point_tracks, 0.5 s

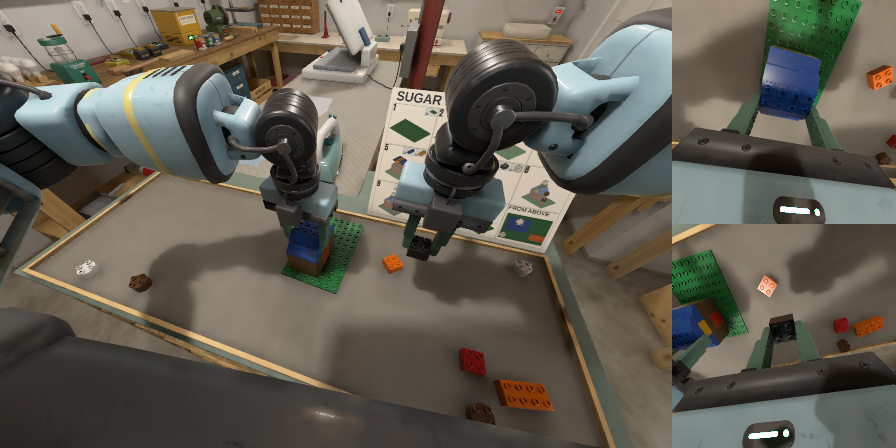R 132 29 348, 0 66 75, 93 27 -23, 31. L -57 22 427, 0 65 76, 93 27 -23, 63. Base. Head 10 49. Camera 442, 0 -66 -75
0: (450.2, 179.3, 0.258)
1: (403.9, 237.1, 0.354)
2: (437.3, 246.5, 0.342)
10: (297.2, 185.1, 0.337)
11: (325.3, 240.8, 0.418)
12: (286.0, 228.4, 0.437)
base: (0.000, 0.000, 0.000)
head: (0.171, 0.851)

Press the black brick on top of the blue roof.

0: (450.2, 179.3, 0.258)
1: (413.7, 239.9, 0.351)
2: (427.0, 243.6, 0.346)
10: (297.2, 185.0, 0.337)
11: (328.8, 242.2, 0.415)
12: (282.8, 227.8, 0.438)
